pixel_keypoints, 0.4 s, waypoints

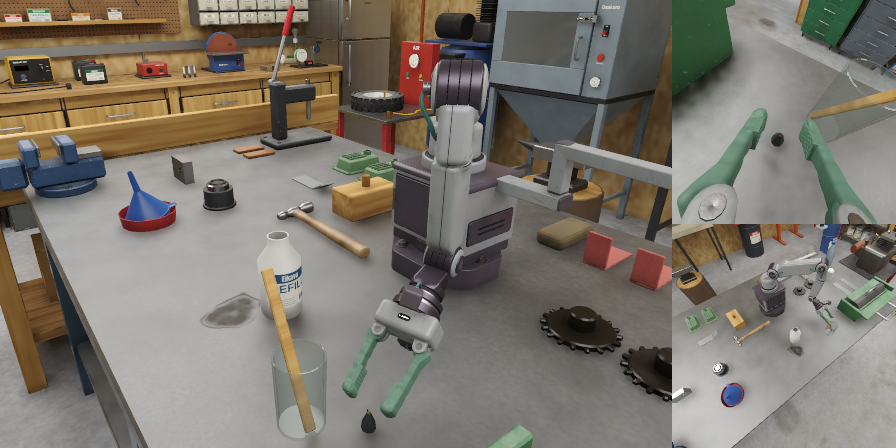R 46 219 652, -50 78 -38, -79 -24 56, 42. Camera 519, 0 -91 -40

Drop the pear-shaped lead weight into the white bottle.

R574664520554798524515766522
